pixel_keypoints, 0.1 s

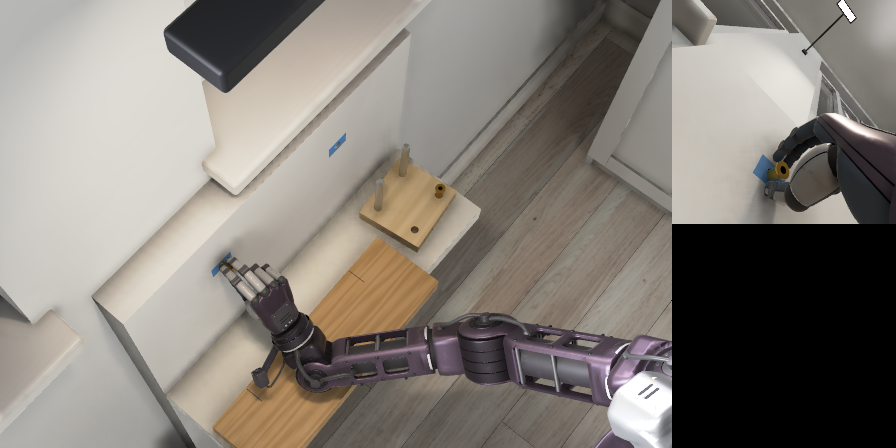R -154 68 1433, -71 -67 22, 6 -37 -93, 21, tips 12 22 104, 20 55 105, 5 56 105, -9 35 50, -18 34 45. Base. Camera 1569, 0 -42 -91

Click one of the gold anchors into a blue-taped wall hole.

R452654500395577501393562499t500499500i500501500m500501500r500499504l500499503
